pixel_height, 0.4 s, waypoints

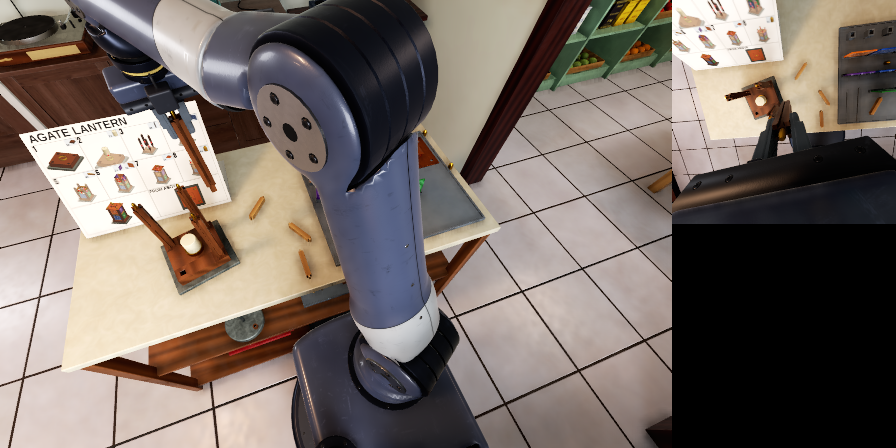R -274 347 428, -9 98 16, 87 0 50, 20. Base. Camera 757, 0 84 55, 100 0 0

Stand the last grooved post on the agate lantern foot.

R115146429500499501480 B500500500
